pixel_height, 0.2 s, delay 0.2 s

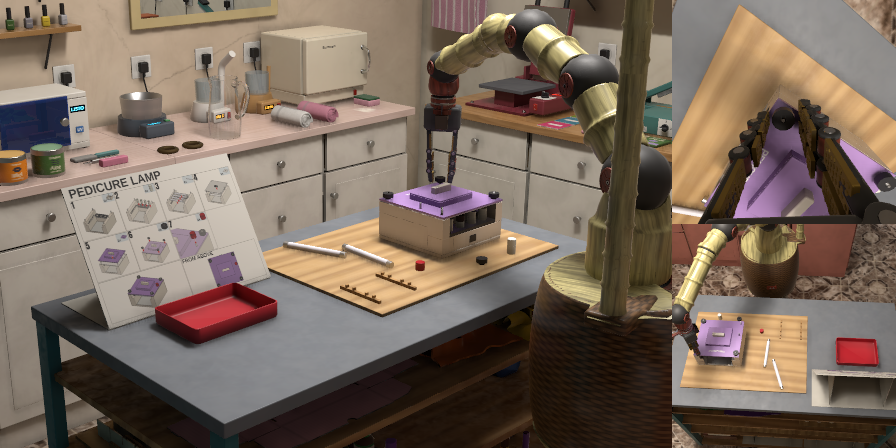R 270 703 2528, 0 100 0, 98 0 -18, 35. Base. Camera 844, 0 31 95, 100 0 0

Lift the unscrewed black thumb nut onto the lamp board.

R440173142501536501500 B500500500
